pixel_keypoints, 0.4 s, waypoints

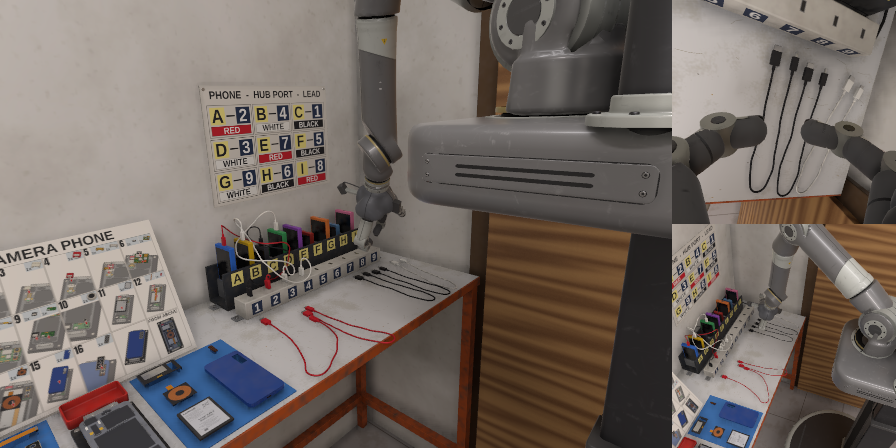R 97 40 1106, 0 74 67, 50 -58 64, 27, tips 0 -26 158, 30 125 157, 0 24 160, -30 125 157. Base. Camera 1267, -4 -96 -27

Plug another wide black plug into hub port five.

R548470510537528512553516505t500500499i500500500m500500500r500500500 B500500500
